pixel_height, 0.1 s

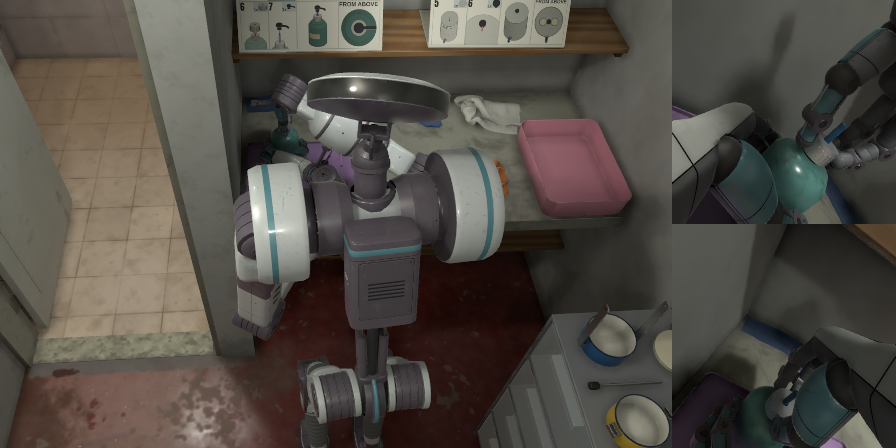R -104 1334 1394, -1 100 -1, -3 1 100, 32, tips 20 31 153, 34 84 154, 8 83 153. L -103 1411 1389, -11 31 95, 99 0 11, 81, tips 22 -9 153, 30 -109 154, 5 -111 154. Base. Camera 1480, 3 80 60, 100 -4 0

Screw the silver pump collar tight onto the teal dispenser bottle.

R283124147501492498499t501501500i500501500m500501500 L285143069500500500486t499484500i499510501m501507500 B500500500
